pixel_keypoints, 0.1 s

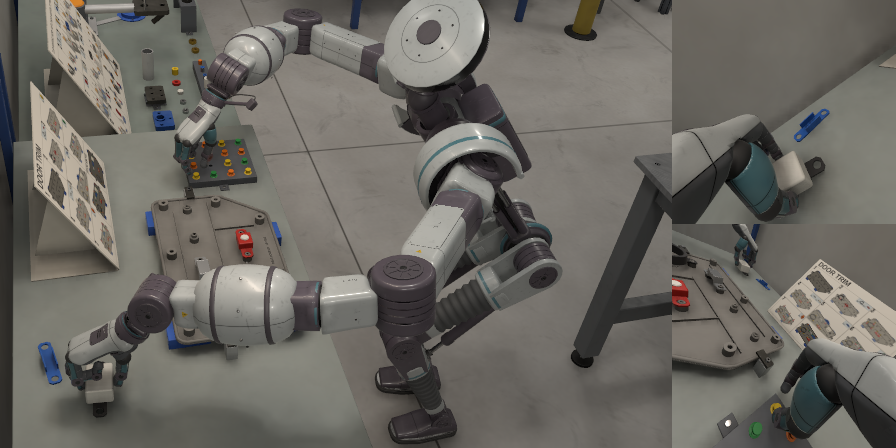R -363 -152 2138, -10 76 64, -72 39 -58, 14, tips 21 34 153, 23 81 154, 8 55 93. L -462 305 1606, -10 76 64, 97 -7 23, 29, tips 21 -23 153, 22 -90 154, 8 -54 87. Base. Camera 1348, 10 -76 -64

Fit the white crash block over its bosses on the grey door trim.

R360354500366407501354416499t500500500i500500500m500500500 L257648485271710484253713486t501488498i502513498m500500496 B500500500
